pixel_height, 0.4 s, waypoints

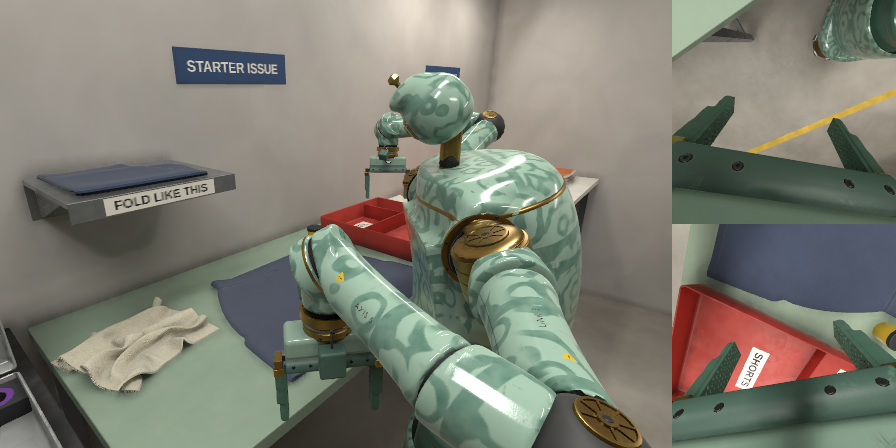R 160 323 1232, -1 100 -8, -100 0 4, 110. L -11 402 427, 0 100 1, 99 -1 14, 110. Base. Camera 554, 0 32 95, 100 1 0

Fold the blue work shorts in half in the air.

R341212167489538496500 L329402152 B500500500
